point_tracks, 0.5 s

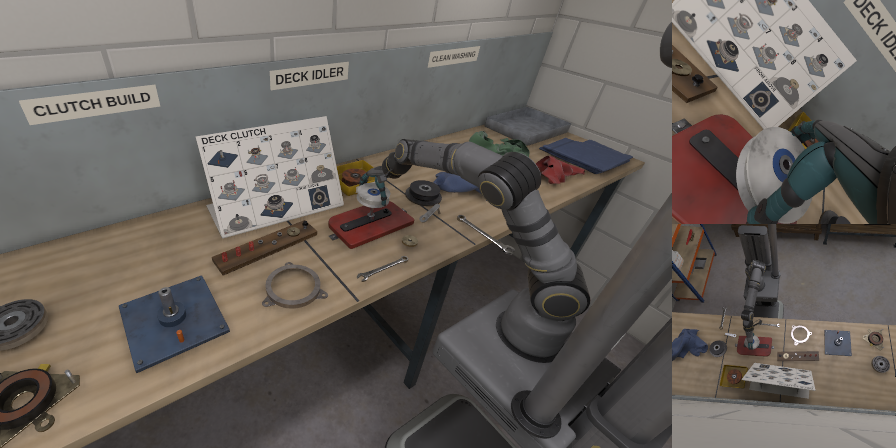R 114 -90 1150, -6 79 61, -55 -53 65, 81, tips 12 -12 102, 18 95 99, 3 92 103. Base. Camera 735, 5 -79 -61
0: (377.0, 158.5, 1.077)
1: (382.4, 201.8, 1.117)
2: (362.3, 186.0, 1.182)
3: (0.012, -0.012, 0.102)
4: (0.018, 0.095, 0.099)
5: (0.003, 0.092, 0.103)
base: (0.000, 0.000, 0.000)

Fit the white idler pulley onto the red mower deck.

0: (376.1, 161.4, 1.083)
1: (382.0, 204.3, 1.123)
2: (362.3, 189.2, 1.187)
3: (0.012, 0.004, 0.104)
4: (0.018, 0.082, 0.104)
5: (0.003, 0.085, 0.104)
